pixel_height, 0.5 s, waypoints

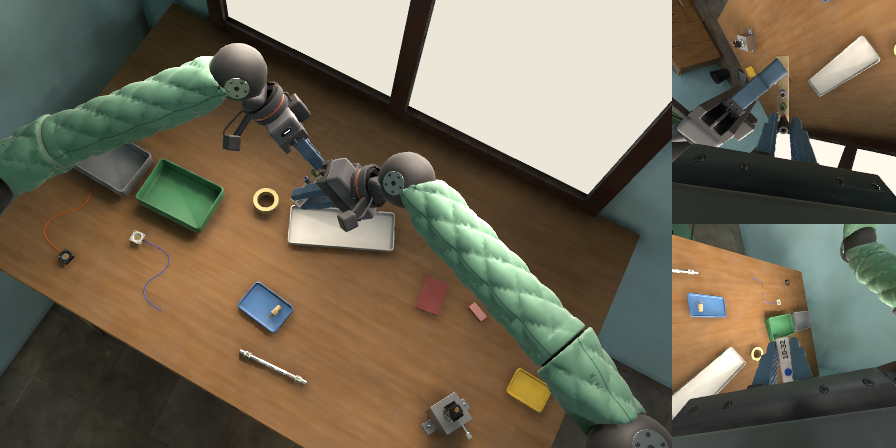R -9 1143 506, -78 62 11, -57 -77 30, 17. L 9 1106 567, 57 76 -30, -28 52 81, 18. Camera 1471, 4 93 37, 100 -4 0

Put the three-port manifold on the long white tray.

R302197328500500500483 L313156365426402538500
